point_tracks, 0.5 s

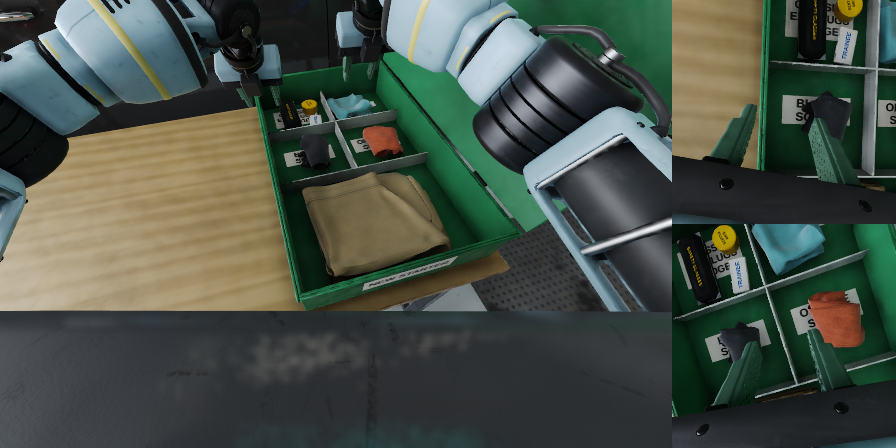R 51 -339 539, -7 14 99, 98 -16 9, 45. L -164 -280 540, -5 9 99, 99 -10 6, 51. Base. Head 0 58. Camera 518, 0 -53 -85
0: (369.2, 20.0, 0.421)
1: (343.6, 73.3, 0.536)
2: (371.9, 70.5, 0.542)
10: (245.2, 56.7, 0.421)
11: (278.2, 97.3, 0.542)
12: (246.1, 99.6, 0.538)
base: (0.000, 0.000, 0.000)
head: (0.002, 1.010)

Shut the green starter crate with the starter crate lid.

0: (369.1, 19.6, 0.419)
1: (343.5, 73.2, 0.535)
2: (371.9, 70.3, 0.541)
10: (244.6, 56.3, 0.419)
11: (277.8, 97.1, 0.540)
12: (245.7, 99.4, 0.536)
base: (-0.149, 0.014, 0.041)
